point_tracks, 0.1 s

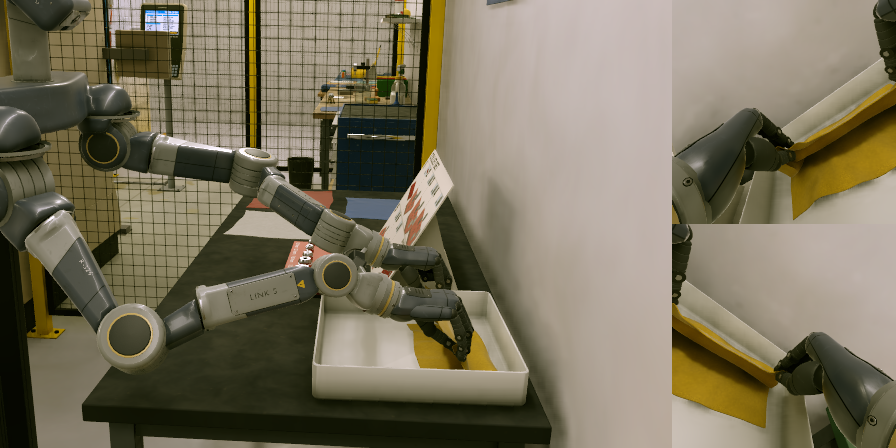R 193 196 1109, 47 85 25, 88 -46 -11, 0, tips 16 45 123, 22 53 127, 5 46 125, -12 47 122, -28 49 110. L 193 143 1297, 48 85 22, -88 45 16, 0, tips 18 -39 126, 24 -52 126, 6 -48 125, -11 -43 56, -22 -42 51. Base. Camera 554, 2 -96 -27
0: (423.3, 284.4, 1.079)
1: (450.9, 349.5, 1.110)
2: (462.2, 344.0, 1.108)
3: (0.016, 0.045, 0.123)
4: (0.022, 0.053, 0.127)
5: (0.005, 0.046, 0.125)
6: (-0.012, 0.047, 0.122)
7: (-0.028, 0.049, 0.110)
10: (409.7, 245.5, 1.270)
11: (434.2, 302.4, 1.298)
12: (443.9, 297.7, 1.295)
13: (0.018, -0.039, 0.126)
14: (0.024, -0.052, 0.126)
15: (0.006, -0.048, 0.125)
16: (-0.011, -0.043, 0.056)
17: (-0.022, -0.042, 0.051)
base: (0.000, 0.000, 0.000)

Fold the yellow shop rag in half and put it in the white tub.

0: (418.0, 289.9, 1.081)
1: (445.6, 354.7, 1.112)
2: (457.0, 349.2, 1.110)
3: (0.021, 0.079, 0.103)
4: (0.018, 0.027, 0.114)
5: (0.005, 0.036, 0.119)
10: (404.9, 251.0, 1.272)
11: (429.3, 307.6, 1.301)
12: (439.1, 302.8, 1.298)
13: (0.017, -0.058, 0.119)
14: (0.021, -0.041, 0.122)
15: (0.006, -0.042, 0.122)
17: (-0.022, -0.041, 0.052)
